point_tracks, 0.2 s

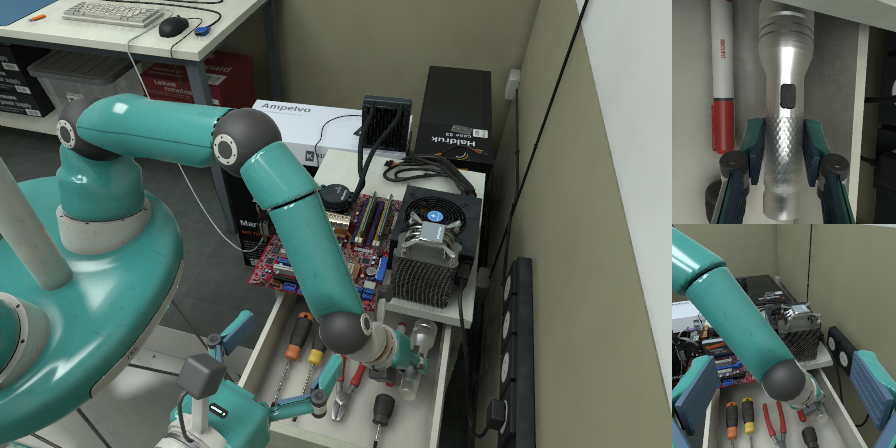R -45 119 478, 49 -52 69, 87 32 -38, 96. L 133 249 817, 52 44 73, 85 -14 -51, 29. Camera 813, -1 -72 -70
0: (212.8, 436.2, 0.394)
1: (246.9, 315.9, 0.500)
2: (340.8, 362.7, 0.456)
10: (380.3, 347.3, 0.729)
11: (423.7, 364.3, 0.804)
12: (398.0, 363.9, 0.829)

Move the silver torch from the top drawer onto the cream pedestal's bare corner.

0: (212.4, 436.2, 0.394)
1: (246.6, 315.9, 0.500)
2: (340.5, 362.7, 0.456)
10: (366.5, 352.2, 0.711)
11: (411.2, 373.8, 0.782)
12: (392.0, 371.2, 0.804)
